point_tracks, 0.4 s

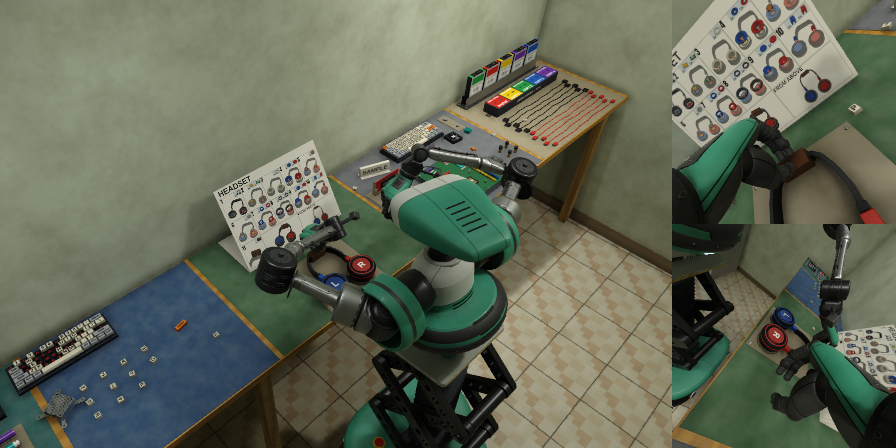R 201 -34 1866, 1 71 70, -75 47 -46, 26, tips 15 26 124, 24 68 126, 6 67 126, -10 40 66, -21 39 60. L -66 80 1892, -3 68 73, 66 57 -50, 6, tips 14 -37 124, 23 -58 126, 6 -59 126, -10 -40 66, -22 -39 60. Base. Camera 1426, 0 -72 -70
0: (397.4, 185.7, 1.782)
1: (399.9, 209.8, 1.877)
2: (390.2, 216.2, 1.856)
3: (0.015, 0.026, 0.124)
4: (0.024, 0.068, 0.126)
5: (0.006, 0.067, 0.126)
6: (-0.010, 0.040, 0.066)
7: (-0.021, 0.039, 0.060)
10: (315.7, 222.4, 1.804)
11: (318.0, 248.7, 1.886)
12: (313.1, 244.1, 1.899)
13: (0.014, -0.037, 0.124)
14: (0.023, -0.058, 0.126)
15: (0.006, -0.059, 0.126)
16: (-0.010, -0.040, 0.066)
17: (-0.022, -0.039, 0.060)
base: (0.000, 0.000, 0.000)

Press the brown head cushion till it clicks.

0: (396.8, 185.6, 1.784)
1: (399.4, 209.7, 1.879)
2: (389.6, 216.1, 1.857)
4: (0.024, 0.068, 0.125)
6: (-0.010, 0.040, 0.065)
10: (315.4, 226.9, 1.819)
11: (318.4, 253.6, 1.898)
12: (312.1, 247.8, 1.915)
13: (0.016, -0.030, 0.126)
14: (0.023, -0.059, 0.125)
15: (0.006, -0.059, 0.125)
17: (-0.021, -0.039, 0.060)
